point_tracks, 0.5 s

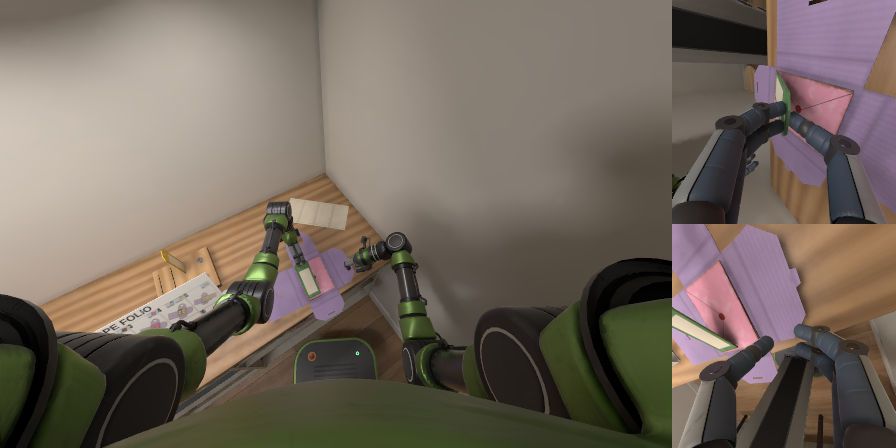R 73 178 915, -33 49 81, 94 6 35, 22, tips 0 -20 146, 12 19 147, -12 19 147. L -147 155 920, 35 92 18, -30 -7 95, 0, tips 0 11 145, 12 -5 146, -12 -6 146. Base. Camera 1776, 0 -53 -85
0: (365.9, 255.8, 0.818)
1: (348.1, 266.7, 0.907)
2: (357.6, 266.6, 0.922)
3: (0.000, -0.020, 0.146)
4: (0.012, 0.019, 0.147)
5: (-0.012, 0.019, 0.147)
10: (287.8, 234.1, 0.898)
11: (298.8, 260.1, 0.929)
12: (299.5, 261.2, 0.910)
13: (0.000, 0.011, 0.145)
14: (0.012, -0.005, 0.146)
15: (-0.012, -0.006, 0.146)
base: (0.000, 0.000, 0.000)

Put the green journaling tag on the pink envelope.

0: (365.9, 255.8, 0.818)
1: (348.2, 266.7, 0.907)
2: (357.6, 266.6, 0.922)
4: (0.012, 0.020, 0.147)
5: (-0.012, 0.020, 0.147)
10: (288.1, 235.5, 0.923)
11: (298.3, 259.7, 0.966)
12: (299.2, 261.3, 0.947)
13: (0.000, 0.007, 0.144)
14: (0.012, -0.002, 0.145)
15: (-0.012, -0.002, 0.145)
